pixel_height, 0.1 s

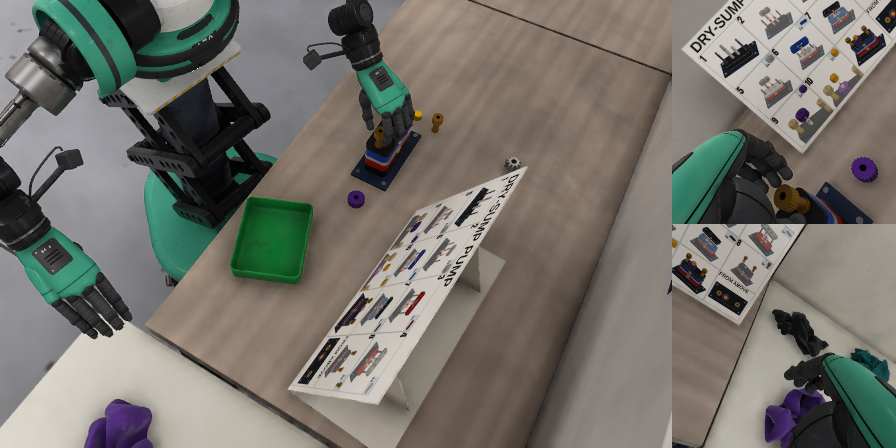R -346 789 351, 0 100 0, 74 0 -67, 96, tips 15 -12 123, 21 106 124, 4 106 125, -13 107 122, -28 104 102. L 93 865 728, 4 100 -5, -61 6 79, 34, tips 15 -22 124, 21 -71 125, 4 -72 125, -13 -71 121, -28 -74 109. Base. Camera 997, 1 86 51, 100 -1 0

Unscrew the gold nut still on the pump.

R098292208500500500500t500500500 L378131131500549501499t500500500i500500500m500501500r500501500l500500500 B500500500
